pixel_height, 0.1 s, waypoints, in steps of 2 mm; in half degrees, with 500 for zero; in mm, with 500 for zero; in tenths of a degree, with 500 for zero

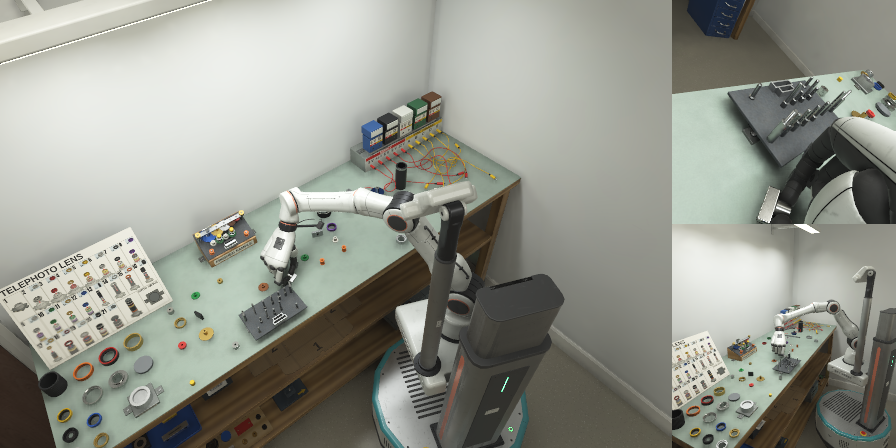R -261 1291 985, 1 100 -1, -47 0 -88, 2, tips 24 50 154, 26 82 156, 9 64 89, -14 61 80, -31 60 72. Base. Camera 2110, -5 72 69, 100 7 0

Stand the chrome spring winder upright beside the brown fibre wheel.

R288275412501505501498t501504498i501497498m500499501r500500500l501500500 B500500500
